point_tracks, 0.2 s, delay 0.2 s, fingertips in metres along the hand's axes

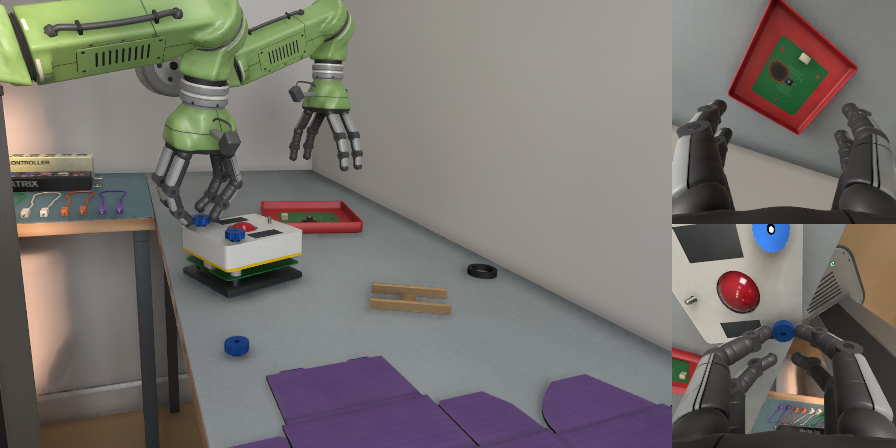R -197 -20 733, -18 90 40, -76 13 -63, 23, tips 19 -20 146, 18 19 147, -18 16 146, -18 -16 146. L -23 -129 1034, -4 97 26, -70 -21 68, 126, tips 18 73 147, 18 -73 147, -18 -73 147, -18 73 147. Base. Camera 270, 4 -96 -26
0: (201.0, 124.8, 0.685)
1: (208.5, 206.8, 0.746)
2: (179.4, 210.2, 0.719)
3 thumb: (0.019, -0.020, 0.146)
4 index: (0.018, 0.019, 0.147)
5 middle: (-0.018, 0.016, 0.146)
6 ring: (-0.018, -0.016, 0.146)
10: (325.8, 94.8, 1.003)
11: (299.4, 152.9, 1.084)
12: (350.1, 162.3, 0.984)
13 thumb: (0.018, 0.073, 0.147)
14 index: (0.018, -0.073, 0.147)
15 middle: (-0.018, -0.073, 0.147)
16 ring: (-0.018, 0.073, 0.147)
base: (0.000, 0.000, 0.000)

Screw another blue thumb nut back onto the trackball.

0: (204.3, 124.3, 0.691)
1: (189.7, 206.7, 0.739)
2: (184.4, 214.3, 0.697)
3 thumb: (0.018, -0.021, 0.146)
4 index: (0.018, 0.019, 0.146)
5 middle: (-0.018, 0.010, 0.146)
6 ring: (-0.018, -0.010, 0.146)
10: (325.8, 94.8, 1.003)
11: (299.4, 152.8, 1.084)
12: (350.1, 162.3, 0.984)
14 index: (0.018, -0.072, 0.147)
15 middle: (-0.018, -0.072, 0.147)
